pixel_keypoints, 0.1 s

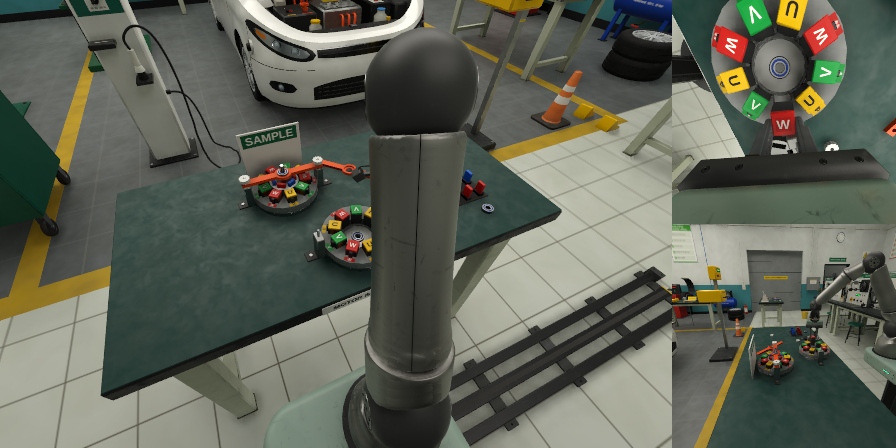R 135 -27 788, 0 66 75, -23 -73 64, 29. Camera 671, 0 -66 -76

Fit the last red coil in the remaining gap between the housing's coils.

R556435504550490516547482492
